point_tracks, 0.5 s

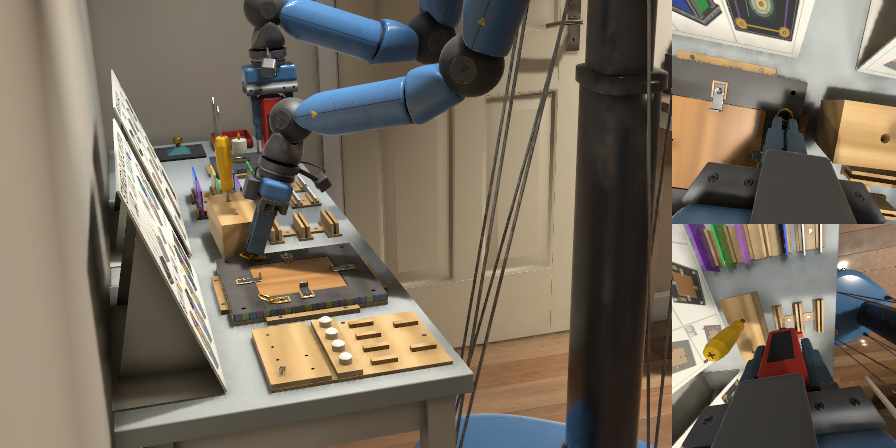R -117 -173 1697, 4 95 32, 96 -12 24, 46. L -137 36 1568, -29 93 22, -23 -29 93, 8. Base. Camera 585, -5 -94 -33
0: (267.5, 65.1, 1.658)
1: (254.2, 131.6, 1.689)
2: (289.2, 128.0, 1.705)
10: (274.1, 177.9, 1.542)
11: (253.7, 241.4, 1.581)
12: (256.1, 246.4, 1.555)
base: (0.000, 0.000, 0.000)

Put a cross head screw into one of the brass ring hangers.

0: (267.1, 64.7, 1.658)
1: (256.4, 131.0, 1.690)
2: (286.3, 127.9, 1.704)
10: (274.4, 174.3, 1.539)
11: (254.7, 238.7, 1.575)
12: (256.5, 242.3, 1.556)
